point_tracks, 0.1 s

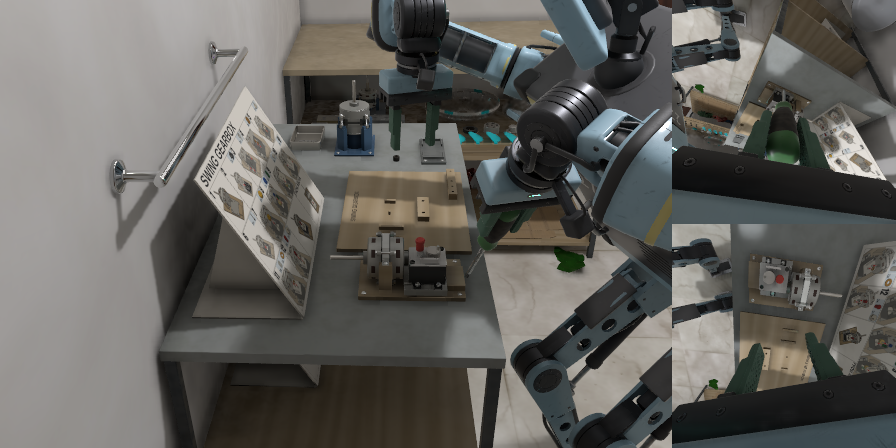R 130 -143 1153, 1 87 50, -96 15 -25, 52. L 213 0 883, -11 50 86, -97 12 -19, 31. Base. Camera 721, -3 -86 -51
0: (415.4, 69.7, 1.093)
1: (431.5, 136.3, 1.162)
2: (391.9, 141.5, 1.144)
10: (531.1, 170.3, 0.780)
11: (480.2, 225.4, 0.878)
12: (516.6, 220.6, 0.888)
base: (0.000, 0.000, 0.000)

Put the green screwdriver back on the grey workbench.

0: (428.3, 63.1, 1.048)
1: (443.6, 133.4, 1.116)
2: (402.6, 138.2, 1.098)
10: (516.9, 183.0, 0.821)
11: (473.4, 213.5, 0.932)
12: (486.8, 211.4, 0.937)
